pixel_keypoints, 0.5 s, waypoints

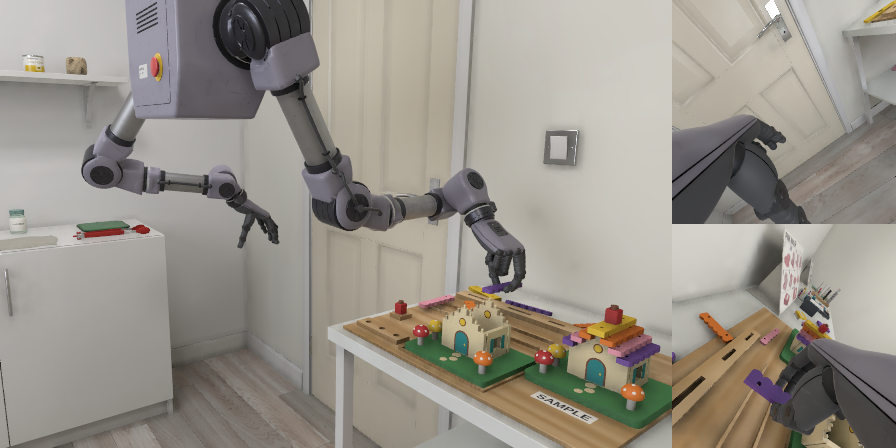R 357 128 1093, -1 98 18, 59 15 -79, 17, tips 15 31 124, 22 63 125, 5 63 125, -12 43 55, -28 40 51. L -236 55 1561, -2 98 19, -81 10 -58, 96, tips 15 12 123, 26 -105 124, 5 -106 125, -16 -106 122, -40 -102 103. Base. Camera 1237, 1 -98 -18

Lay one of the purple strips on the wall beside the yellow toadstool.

R669504500661586495670589505t501508498i500496499m500495498r500500500l500500500 L421467500 B511490500
